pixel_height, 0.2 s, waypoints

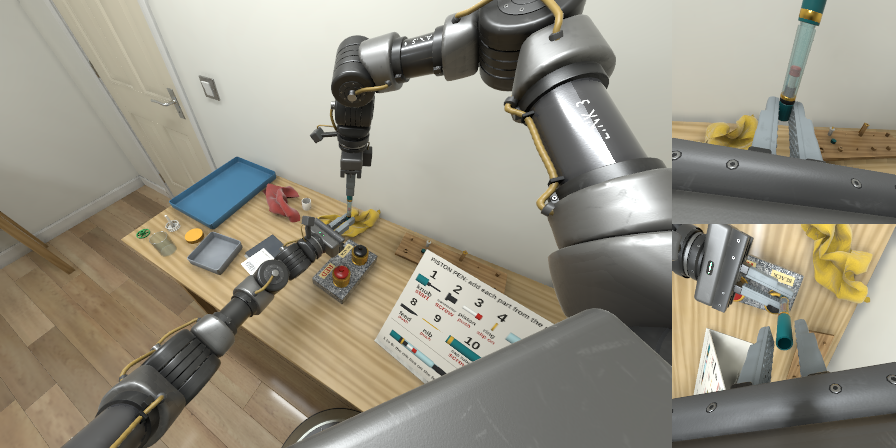R 38 432 517, 0 100 1, 9 -1 100, 23. L 36 555 517, 70 0 71, 71 0 -70, 12. Base. Head -20 48. Camera 748, 0 74 67, 100 0 0

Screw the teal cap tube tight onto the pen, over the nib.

R349186316500500500477 L347219194500500500488 B500500500
